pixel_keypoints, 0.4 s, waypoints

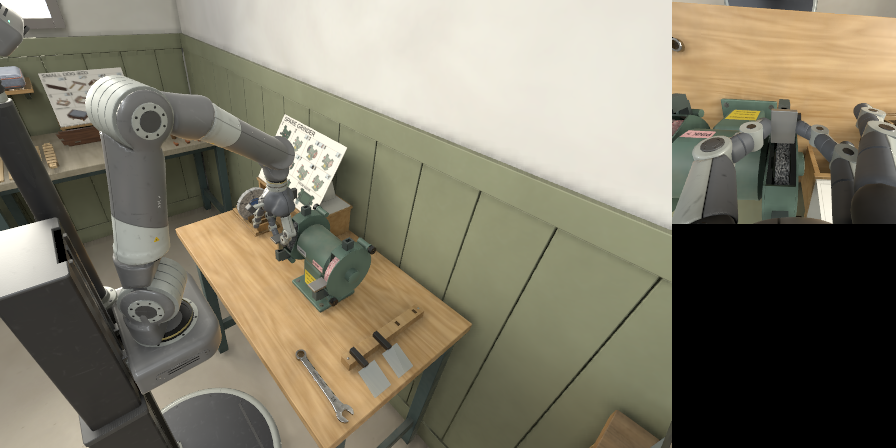R -179 36 1079, -5 81 58, -63 -48 61, 28, tips 0 -28 176, 30 99 175, 0 24 178, -30 95 176. Base. Camera 882, 5 -81 -58

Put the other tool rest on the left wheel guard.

R441472506446523510440515501t500512496i500500500m500481493r500500500 B500500500
